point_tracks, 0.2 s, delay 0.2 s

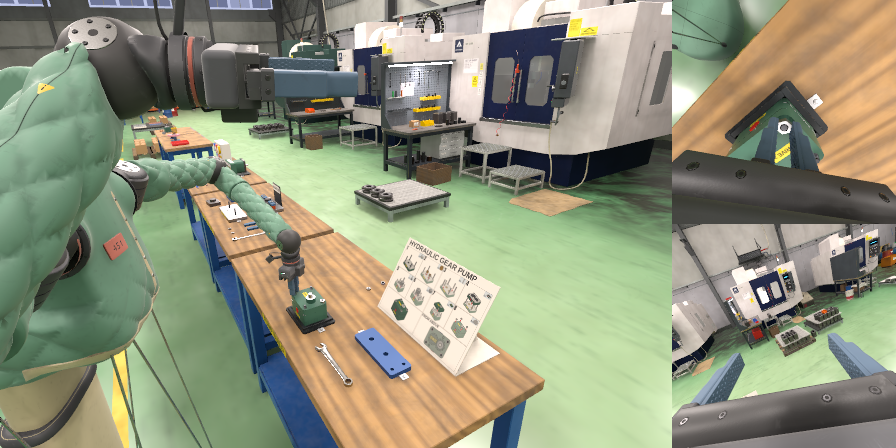R -4 -153 388, 98 -5 18, 18 47 -86, 110. L -160 255 1446, 5 92 38, 44 -37 82, 16. Base. Camera 881, -5 -92 -38
0: (209.9, 71.9, 0.367)
1: (321.9, 67.6, 0.445)
2: (344.1, 84.1, 0.332)
10: (290.3, 261.9, 1.400)
11: (295.8, 287.1, 1.461)
12: (290.8, 292.0, 1.431)
base: (0.000, 0.000, 0.000)

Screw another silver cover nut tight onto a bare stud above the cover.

0: (209.4, 71.8, 0.367)
1: (321.5, 67.4, 0.444)
2: (343.7, 84.1, 0.332)
10: (289.9, 261.9, 1.400)
11: (295.4, 286.0, 1.469)
12: (290.4, 293.2, 1.423)
